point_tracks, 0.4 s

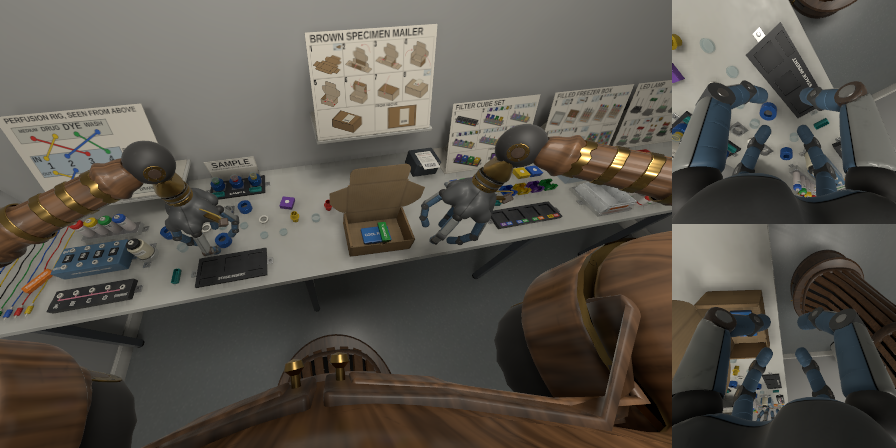R 304 19 659, -22 61 76, -59 54 -61, 60, tips 0 -40 179, 39 0 179, 0 40 179, -40 0 179. L -362 39 671, 0 56 83, 34 78 -53, 69, tips 0 44 179, 44 0 179, 0 -44 179, -44 0 179. Base. Head -8 56. Camera 765, 0 -56 -83
0: (465.2, 201.5, 0.568)
1: (442.3, 222.3, 0.683)
2: (434.0, 237.4, 0.635)
3: (0.000, -0.040, 0.179)
4: (0.039, 0.000, 0.179)
5: (0.000, 0.040, 0.179)
6: (-0.040, 0.000, 0.179)
10: (193.0, 212.0, 0.571)
11: (214.9, 248.5, 0.648)
12: (213.2, 224.5, 0.694)
13: (0.000, 0.044, 0.179)
14: (0.044, 0.000, 0.179)
15: (0.000, -0.044, 0.179)
16: (-0.044, 0.000, 0.179)
base: (0.000, 0.000, 0.000)
head: (-0.138, 0.969)

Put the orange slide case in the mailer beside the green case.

0: (464.9, 201.4, 0.568)
1: (442.1, 222.2, 0.683)
2: (433.7, 237.3, 0.635)
6: (-0.039, 0.000, 0.179)
10: (192.7, 212.0, 0.572)
11: (214.7, 248.5, 0.648)
12: (213.0, 224.5, 0.695)
15: (0.000, -0.043, 0.179)
base: (-0.016, 0.125, 0.017)
